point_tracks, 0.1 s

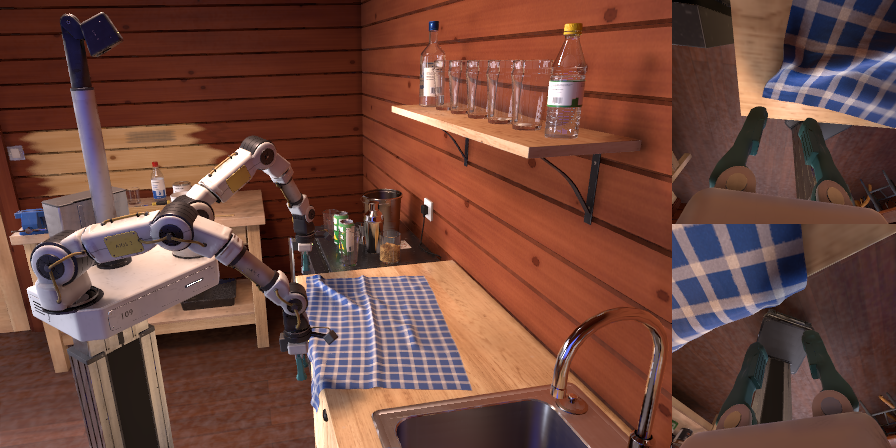R -84 360 1228, 8 94 32, 0 32 -95, 36. L -106 145 1767, 3 95 32, 1 32 -95, 33. Camera 1678, -3 -95 -32
0: (295.9, 325.2, 1.190)
1: (301.8, 360.8, 1.255)
2: (300.4, 374.3, 1.202)
10: (303.7, 231.9, 1.729)
11: (305.1, 266.4, 1.742)
12: (305.8, 260.5, 1.792)

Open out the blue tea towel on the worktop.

0: (296.8, 318.4, 1.178)
1: (302.3, 354.8, 1.243)
2: (301.1, 368.1, 1.191)
10: (303.4, 231.9, 1.728)
11: (304.8, 266.3, 1.741)
12: (305.4, 260.5, 1.791)
